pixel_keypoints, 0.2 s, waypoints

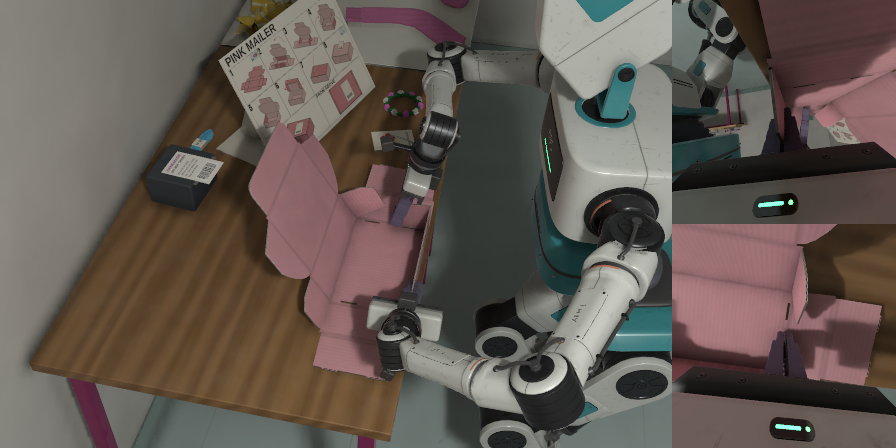R 130 -12 1752, -26 65 72, 22 -68 70, 4. L 151 125 1592, 20 -31 93, -97 -17 15, 3. Base. Camera 1247, 0 -71 -70

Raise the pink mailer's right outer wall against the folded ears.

R578431500559496498560481501 L569636503572597502581599503 B500500500
